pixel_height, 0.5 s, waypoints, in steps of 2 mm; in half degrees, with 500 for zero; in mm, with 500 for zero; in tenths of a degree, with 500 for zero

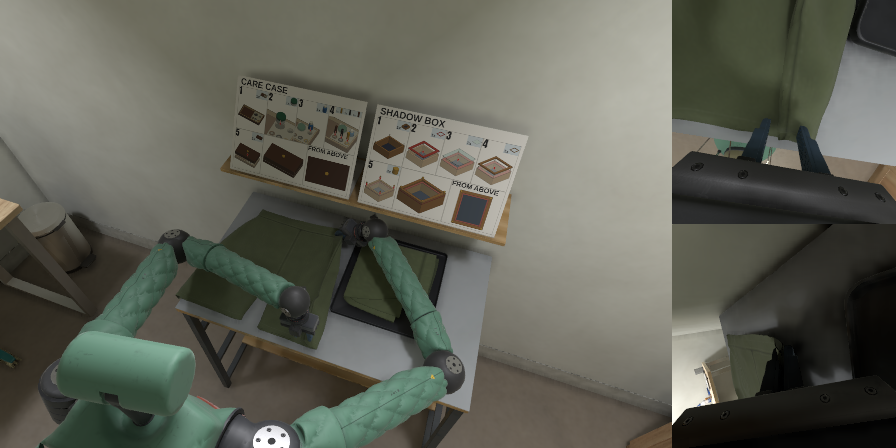R 20 1270 1010, -58 67 46, 67 72 -19, 3. L -97 1274 599, 6 100 -2, 94 -6 -33, 37. Base. Camera 2101, 0 77 64, 100 -1 0

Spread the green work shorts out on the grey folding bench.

R338233416500500500497 L303335410500500502500 B500500500
